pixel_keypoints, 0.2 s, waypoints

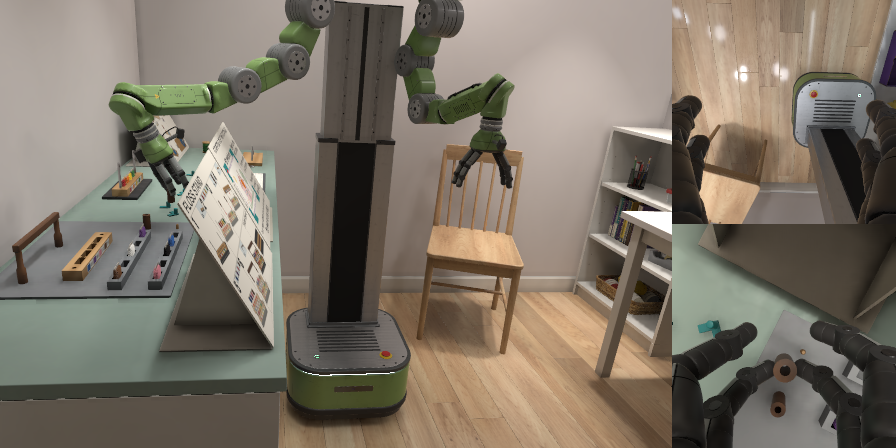R -441 -104 1375, 29 79 54, 59 29 -75, 41, tips 18 -29 147, 18 29 146, -18 15 148, -18 -15 148. L 418 -121 1435, -6 94 33, -99 -1 -14, 126, tips 18 74 147, 18 -74 147, -18 -74 147, -18 74 147. Base. Camera 502, 6 -94 -33

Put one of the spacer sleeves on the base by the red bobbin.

R314376508327428511340436512t500501500i500500500m500486496r500514495 L651374500620435500668437500 B500500500
